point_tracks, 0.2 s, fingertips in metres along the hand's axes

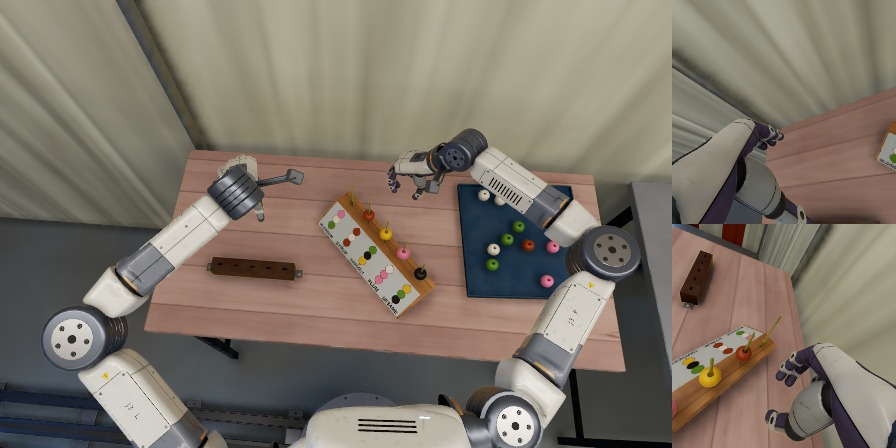R 172 -82 1111, 2 54 84, -84 -45 31, 38, tips 16 20 125, 24 73 126, 6 74 125, -10 41 66, -22 39 59. L -172 -68 961, 2 41 91, 25 88 -40, 96, tips 15 12 123, 21 -106 124, 4 -106 125, -13 -107 122, -28 -104 102. Base. Camera 1151, -2 -41 -91
0: (410.6, 157.5, 1.010)
1: (415.4, 194.7, 1.102)
2: (394.5, 184.7, 1.120)
3 thumb: (0.016, 0.020, 0.125)
4 index: (0.024, 0.073, 0.126)
5 middle: (0.006, 0.074, 0.125)
6 ring: (-0.010, 0.041, 0.066)
7 little: (-0.022, 0.039, 0.059)
10: (242.6, 161.1, 0.851)
11: (259.3, 214.9, 0.937)
12: (249.4, 168.6, 0.984)
13 thumb: (0.015, 0.012, 0.123)
14 index: (0.021, -0.106, 0.124)
15 middle: (0.004, -0.106, 0.125)
16 ring: (-0.013, -0.107, 0.122)
17 little: (-0.028, -0.104, 0.102)
base: (0.000, 0.000, 0.000)

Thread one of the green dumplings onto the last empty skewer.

0: (432.4, 159.8, 1.024)
1: (434.4, 197.1, 1.115)
2: (414.5, 185.8, 1.135)
3 thumb: (0.015, 0.020, 0.124)
4 index: (0.024, 0.074, 0.126)
5 middle: (0.006, 0.073, 0.125)
7 little: (-0.021, 0.039, 0.059)
10: (242.8, 161.0, 0.851)
11: (259.4, 214.8, 0.937)
12: (249.5, 168.5, 0.983)
